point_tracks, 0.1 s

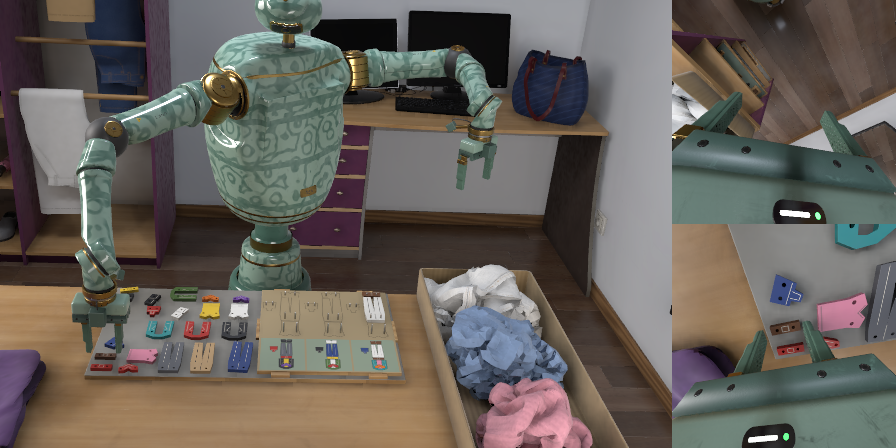R -498 262 1692, -7 90 44, 100 4 8, 51. L 376 -121 2146, -6 90 43, 71 -27 65, 110. Base. Camera 1042, 6 -90 -43
0: (99.6, 297.4, 1.640)
1: (86.1, 344.7, 1.689)
2: (120.0, 345.5, 1.695)
10: (478.8, 136.9, 2.094)
11: (486.6, 173.1, 2.189)
12: (458.4, 184.3, 2.104)
base: (0.000, 0.000, 0.000)

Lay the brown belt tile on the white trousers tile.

0: (100.1, 297.0, 1.640)
1: (86.6, 344.4, 1.690)
2: (120.5, 345.2, 1.695)
10: (478.8, 137.0, 2.094)
11: (486.6, 173.1, 2.189)
12: (458.4, 184.3, 2.104)
